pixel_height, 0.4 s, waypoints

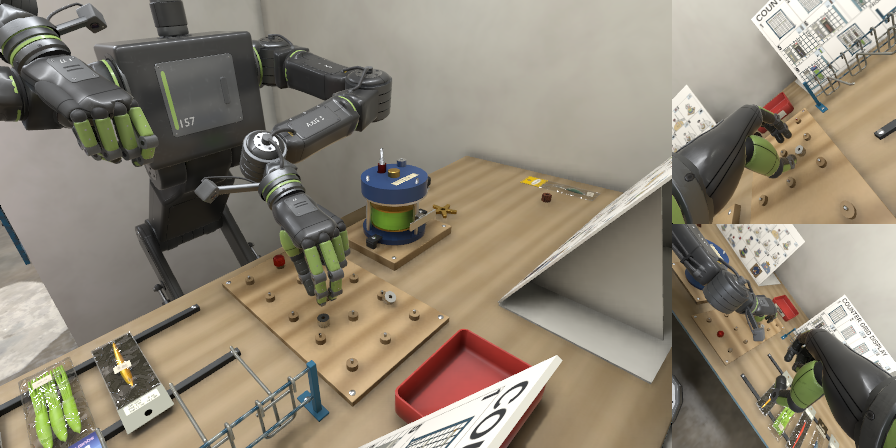R -278 164 467, 0 100 0, 92 0 -40, 13, tips 18 27 106, 18 67 108, 6 43 74, -10 40 66, -22 39 60. L -48 348 430, 17 95 -28, -55 32 77, 26, tips 15 -26 125, 24 -67 125, 7 -67 125, -10 -40 66, -21 -39 59. Base. Camera 408, -3 49 87, 100 7 0

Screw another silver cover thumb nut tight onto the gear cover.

R127167244500500500501t500499500i500501500m500500500r500500500l500500499 L319291064531487521501t500500500i500500500m500499500r500500500l499500499 B500500500
